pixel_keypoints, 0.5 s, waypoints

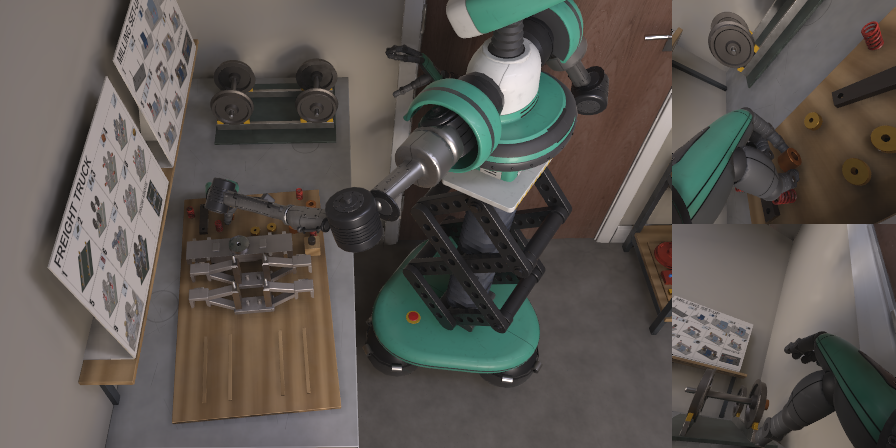R 159 -408 1814, -98 20 4, -18 -77 -61, 96, tips 15 -12 123, 21 106 124, 4 106 125, -13 107 122, -28 104 102. L -263 -25 1623, -15 60 79, 2 80 -60, 12, tips 15 -28 124, 15 -65 126, 7 -44 74, -10 -40 66, -21 -39 59. Base. Camera 1299, -1 -61 -79

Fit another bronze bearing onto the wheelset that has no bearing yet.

R600262500559304500554247500t500500500i500500500m500500500r500500500l500500500 L391417476390471480390462476t501490497i502510497m500500494r500500495l501499495 B500500500
